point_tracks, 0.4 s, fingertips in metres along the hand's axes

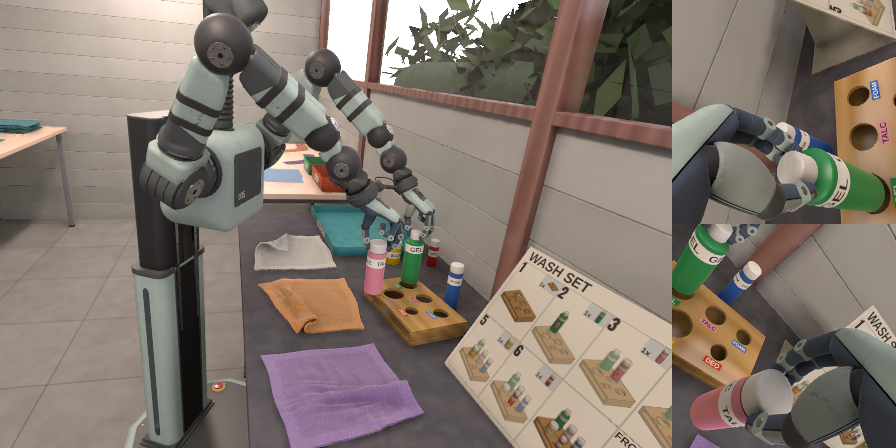R 94 45 899, -8 94 34, 98 2 18, 31, tips 13 14 104, 20 59 105, 5 57 105, -9 36 46. L 211 25 1094, -9 94 34, -86 -24 44, 21, tips 12 -21 105, 20 -54 106, 5 -54 105, -9 -37 47. Base. Camera 578, 8 -94 -34
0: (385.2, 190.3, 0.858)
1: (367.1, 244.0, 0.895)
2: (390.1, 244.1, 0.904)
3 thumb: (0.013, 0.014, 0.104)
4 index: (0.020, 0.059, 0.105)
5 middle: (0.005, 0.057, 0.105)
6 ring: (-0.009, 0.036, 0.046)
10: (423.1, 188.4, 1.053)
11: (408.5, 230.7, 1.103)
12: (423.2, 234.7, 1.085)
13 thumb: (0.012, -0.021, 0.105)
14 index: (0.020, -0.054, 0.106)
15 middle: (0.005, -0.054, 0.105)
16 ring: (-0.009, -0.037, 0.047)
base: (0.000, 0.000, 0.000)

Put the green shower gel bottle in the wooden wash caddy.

0: (385.1, 190.1, 0.858)
1: (370.2, 243.8, 0.896)
2: (386.8, 244.0, 0.902)
3 thumb: (0.015, 0.037, 0.099)
4 index: (0.018, 0.046, 0.102)
5 middle: (0.005, 0.048, 0.102)
6 ring: (-0.008, 0.035, 0.047)
10: (422.7, 189.6, 1.054)
11: (410.9, 232.5, 1.101)
12: (420.2, 235.0, 1.090)
13 thumb: (0.014, -0.043, 0.098)
14 index: (0.018, -0.041, 0.101)
15 middle: (0.005, -0.045, 0.101)
16 ring: (-0.009, -0.036, 0.047)
